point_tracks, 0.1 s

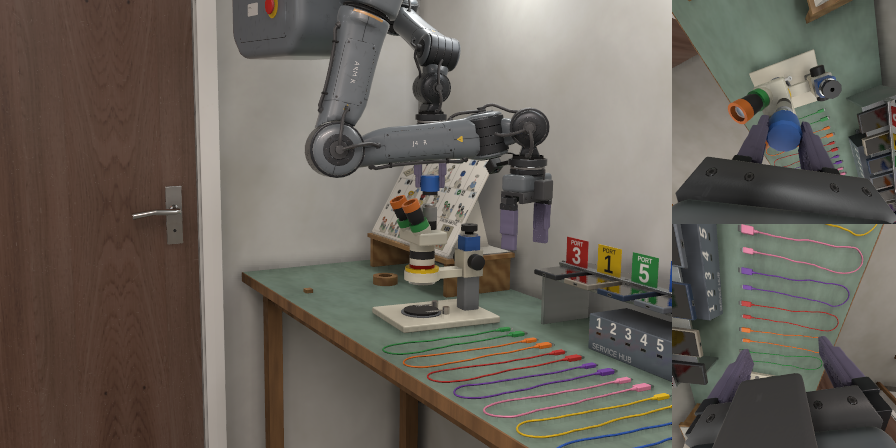R 352 29 1566, 0 99 16, -71 11 -69, 94. L 211 -94 1887, 0 99 16, 99 2 -16, 42. Base. Camera 528, 0 -99 -16
0: (526.4, 174.3, 1.547)
1: (540.9, 234.9, 1.605)
2: (506.6, 242.5, 1.526)
10: (429.9, 127.2, 1.868)
11: (443.1, 181.2, 1.882)
12: (415.3, 180.8, 1.892)
base: (0.000, 0.000, 0.000)

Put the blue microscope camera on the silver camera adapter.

0: (526.2, 174.4, 1.547)
1: (540.6, 234.9, 1.605)
2: (506.3, 242.6, 1.527)
10: (430.0, 132.6, 1.868)
11: (441.1, 186.5, 1.884)
12: (417.6, 186.2, 1.892)
